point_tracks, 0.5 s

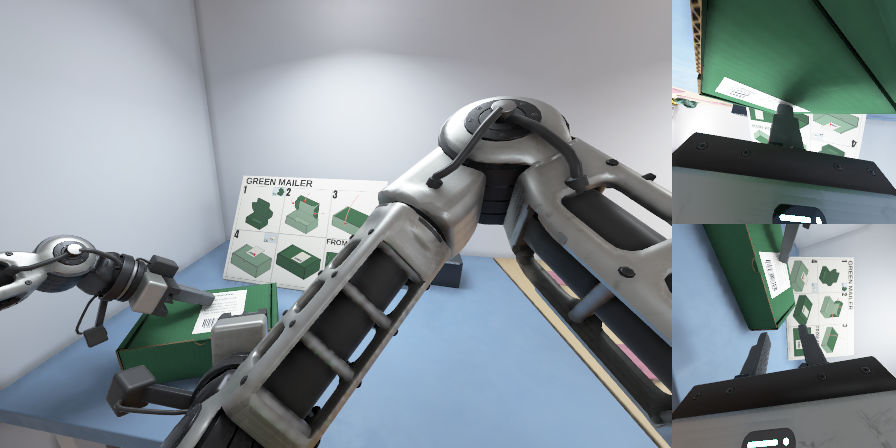R -107 151 361, -19 4 98, -7 -100 3, 40. L -242 139 506, 59 41 70, -67 -24 71, 0. Base. Head -18 18. Camera 378, 0 -95 -31
0: (240.6, 386.1, 0.243)
1: (255.3, 359.7, 0.360)
2: (252.4, 313.9, 0.362)
10: (133.5, 280.4, 0.423)
11: (203.0, 295.4, 0.513)
12: (206.5, 300.0, 0.499)
base: (0.000, 0.000, 0.000)
head: (-0.315, 0.315)

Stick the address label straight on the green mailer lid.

0: (240.2, 386.0, 0.244)
1: (255.1, 359.8, 0.361)
2: (252.2, 313.9, 0.362)
10: (110.4, 308.4, 0.363)
11: (193.3, 320.5, 0.453)
12: (197.1, 326.6, 0.439)
